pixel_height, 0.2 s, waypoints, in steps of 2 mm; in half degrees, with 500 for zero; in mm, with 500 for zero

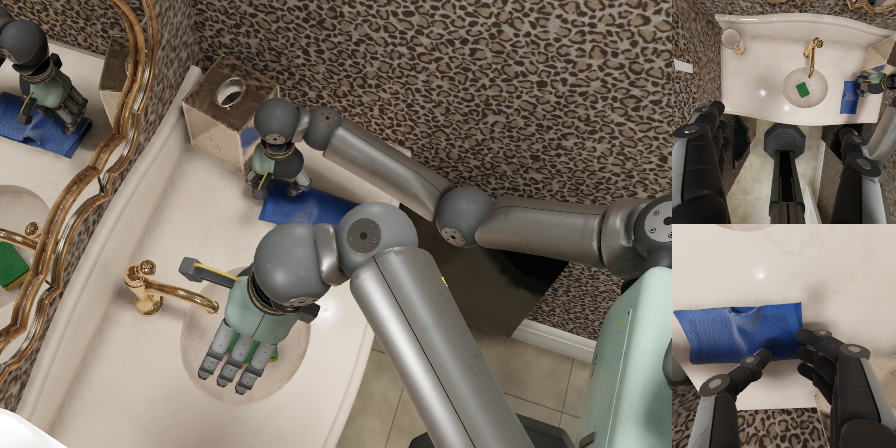R -49 1404 727, 0 100 0, -95 0 30, 29, tips 0 -24 145, 23 23 146, 0 23 146, -23 23 147. L -64 923 301, -24 97 9, 32 0 95, 126, tips 0 76 145, 23 -74 147, 0 -74 147, -23 -74 147. Camera 2349, 4 91 42, 100 -4 0

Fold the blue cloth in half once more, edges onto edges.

R283189472500500500504t500496500i500504500m500504500r500504500 L247319713
